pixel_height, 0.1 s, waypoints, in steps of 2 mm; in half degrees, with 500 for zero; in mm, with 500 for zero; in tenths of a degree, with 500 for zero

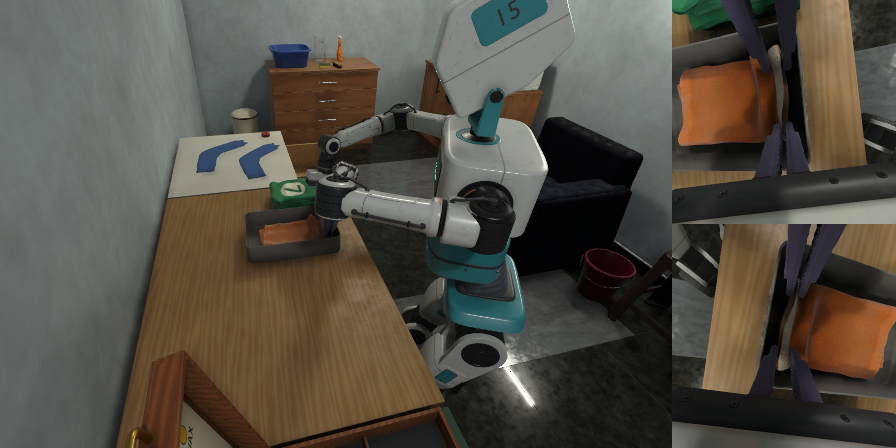R -37 760 1119, -10 97 -23, -95 -16 -26, 21. L -12 761 1013, -21 97 15, 95 16 25, 7. Base. Camera 1592, 1 58 81, 100 -2 0

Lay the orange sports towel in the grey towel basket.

R320214416500500501500 L326232416499500501514 B500500500
